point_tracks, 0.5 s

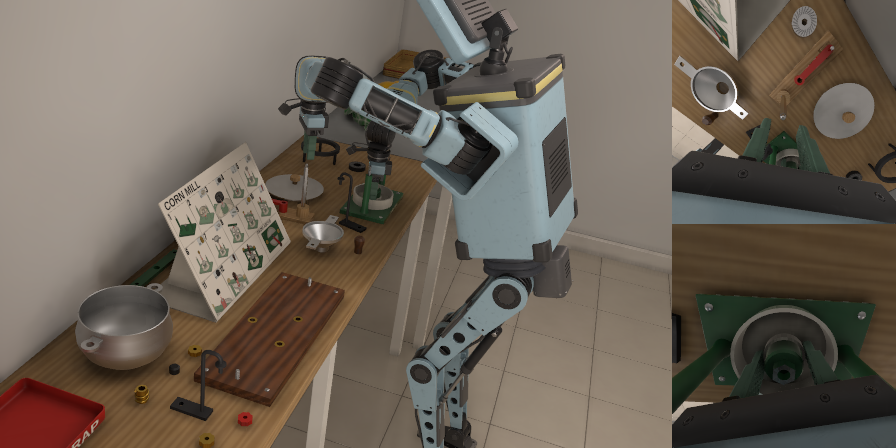R 114 -90 2302, -10 88 47, 7 -46 88, 52. L -76 -202 2090, -10 88 47, -24 -48 85, 36. Base. Camera 1020, 10 -88 -47
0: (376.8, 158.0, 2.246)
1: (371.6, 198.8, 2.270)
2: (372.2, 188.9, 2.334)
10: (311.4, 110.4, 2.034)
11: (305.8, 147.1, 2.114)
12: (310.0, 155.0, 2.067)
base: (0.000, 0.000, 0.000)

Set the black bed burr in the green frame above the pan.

0: (377.0, 156.3, 2.243)
1: (371.8, 198.9, 2.257)
2: (372.5, 185.7, 2.342)
10: (311.5, 110.4, 2.034)
11: (305.9, 147.1, 2.114)
12: (310.0, 155.0, 2.067)
